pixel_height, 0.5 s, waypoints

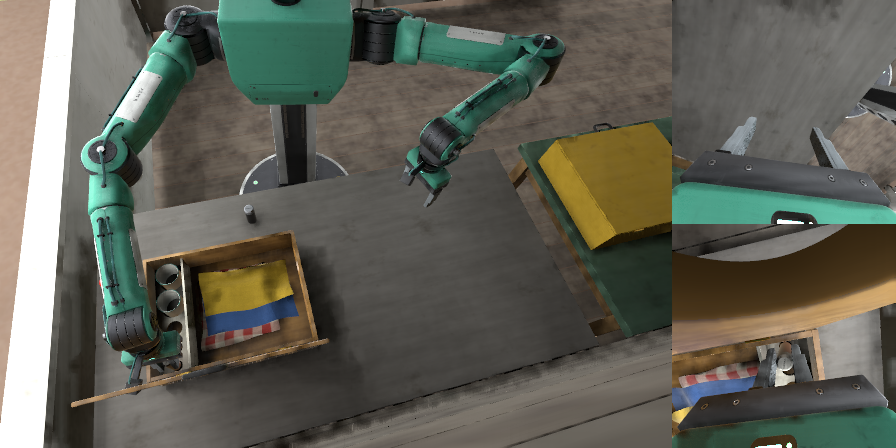R -342 978 121, 5 98 -19, -97 0 -23, 22. L 263 847 544, 0 100 1, -55 -1 83, 80. Base. Camera 1092, 5 89 46, 100 -6 0

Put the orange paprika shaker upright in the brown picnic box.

R168364108500500500494 L417189245 B500500500
